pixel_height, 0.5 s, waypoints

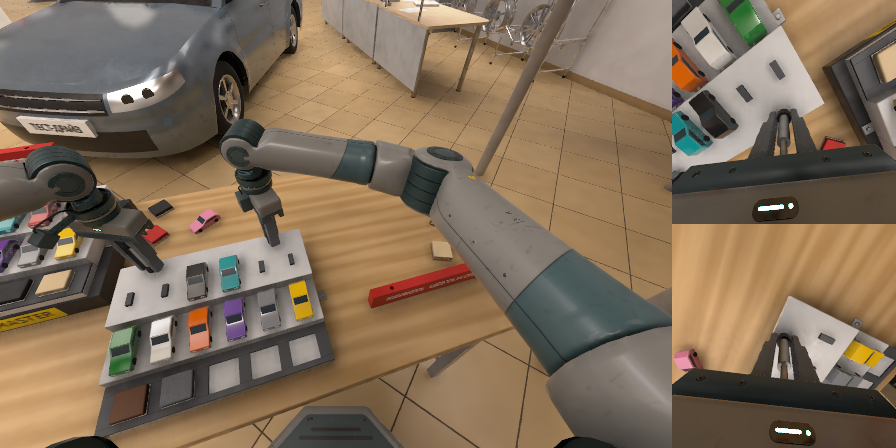R -162 512 415, 0 100 0, 55 0 -83, 26. L -430 513 333, 0 100 0, -99 0 14, 25. Base. Head 0 48. Camera 596, 0 75 67, 100 0 0

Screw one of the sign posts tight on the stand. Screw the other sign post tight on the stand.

R270236082500542500474 L148264082500542500475 B500500500 E499500
